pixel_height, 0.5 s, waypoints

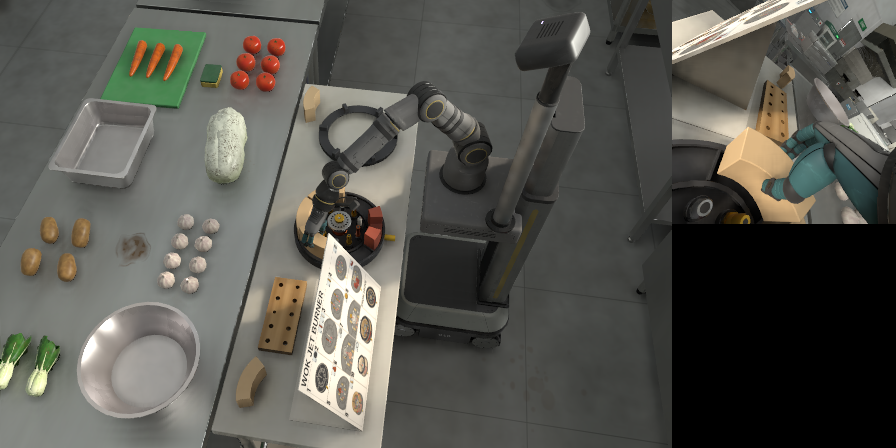R -78 1451 919, -2 100 2, -63 0 -78, 31, tips 13 16 104, 17 60 105, 3 60 105. Base. Camera 1560, -1 83 56, 100 1 0

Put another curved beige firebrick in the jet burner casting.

R315243080500500500486t502526492i500483495m500492497
